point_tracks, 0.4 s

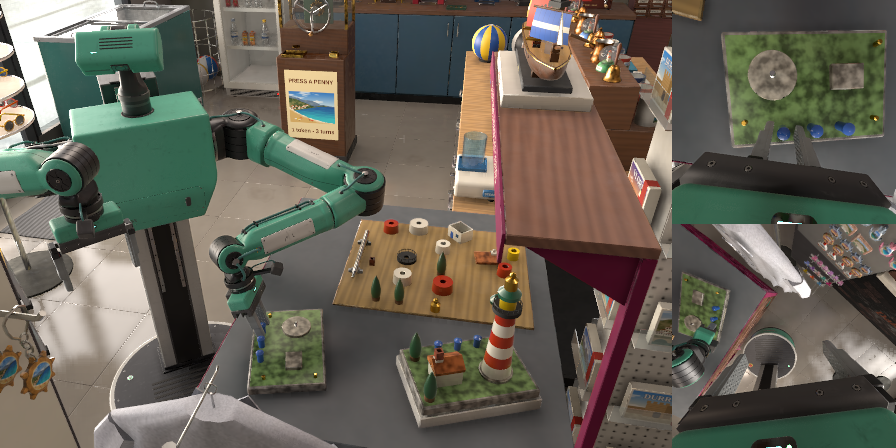R -427 86 1033, 3 85 53, -82 33 -48, 110. L -175 242 1336, 29 84 45, -17 51 -84, 30. Base. Camera 954, -2 -85 -53
0: (84.1, 214.1, 0.969)
1: (136.4, 257.4, 1.064)
2: (64.3, 283.5, 1.002)
10: (242.2, 285.2, 1.282)
11: (257.9, 332.5, 1.315)
12: (263.8, 318.4, 1.357)
base: (0.000, 0.000, 0.000)

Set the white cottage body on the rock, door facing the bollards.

0: (84.4, 214.4, 0.969)
1: (136.6, 257.8, 1.064)
2: (64.6, 283.8, 1.002)
10: (241.6, 277.5, 1.272)
11: (257.4, 325.4, 1.305)
12: (263.4, 311.4, 1.347)
